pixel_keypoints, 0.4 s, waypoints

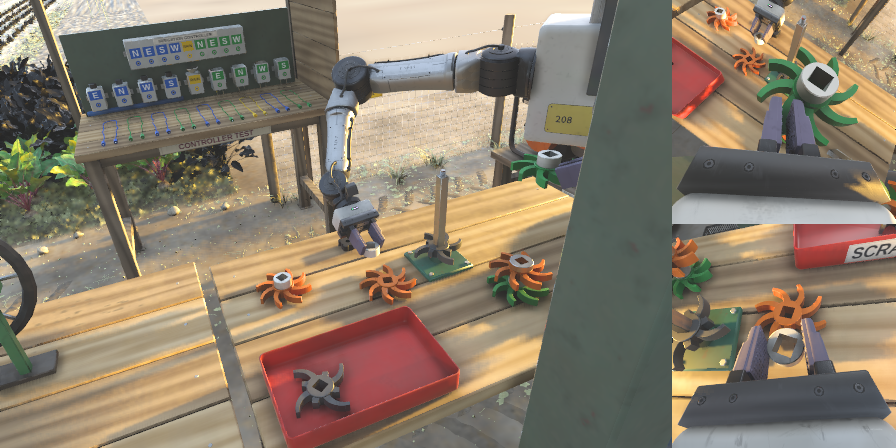R 79 45 1090, 45 76 -47, -88 29 -37, 38. L 400 -85 817, -64 17 75, 63 -44 64, 9. Base. Camera 1491, -7 -85 -52

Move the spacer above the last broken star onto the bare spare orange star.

R513485477549538477531550478 L807396499731422496727428503 B500500500
